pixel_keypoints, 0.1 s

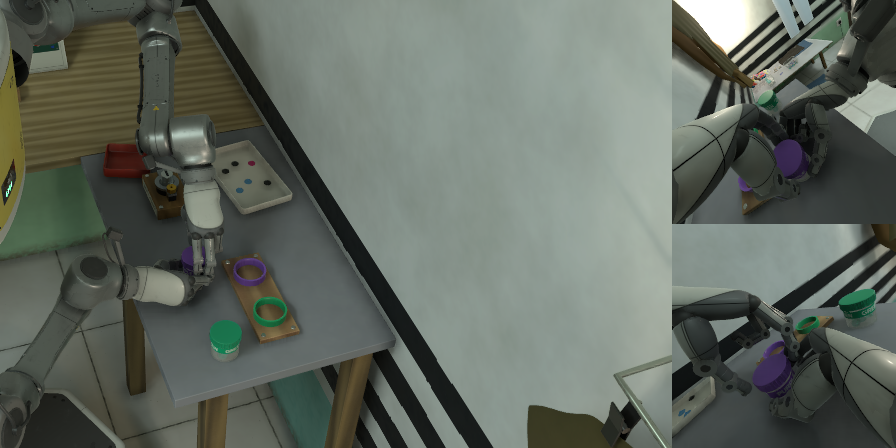R -273 88 1845, 35 -19 92, 89 38 -25, 29, tips 13 19 134, 16 78 136, 7 49 68, -11 47 60. L -270 59 1825, -14 72 68, -36 -67 65, 63, tips 12 -11 134, 25 -90 135, 7 -90 135, -11 -44 71. Camera 2162, 12 -73 -67

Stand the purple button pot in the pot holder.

R329589500353562499368571501t502530493i504471491m500500500r500500501 L362476500347527495375561505t500501500i500500500m500499500r500500500
